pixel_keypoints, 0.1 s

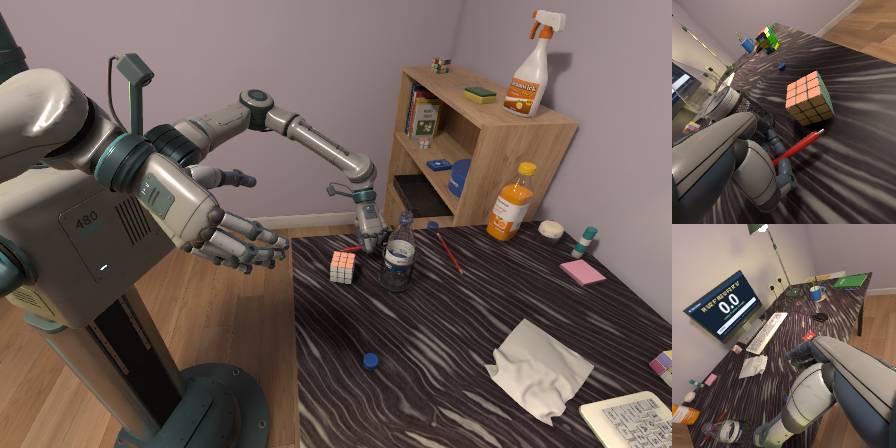R -92 -15 400, 65 9 75, 46 73 -49, 93, tips 15 -10 122, 21 103 119, 4 105 123, -13 105 119, -28 101 98. L 79 72 906, -2 79 61, -30 -58 76, 0, tips 18 -38 104, 20 -57 103, 7 -33 74, -8 -30 68, -17 -31 60. Camera 623, 2 -80 -60

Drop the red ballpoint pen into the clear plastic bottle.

L530482499525530502529540494t500498498i500503498m500500500r499500499l501500501
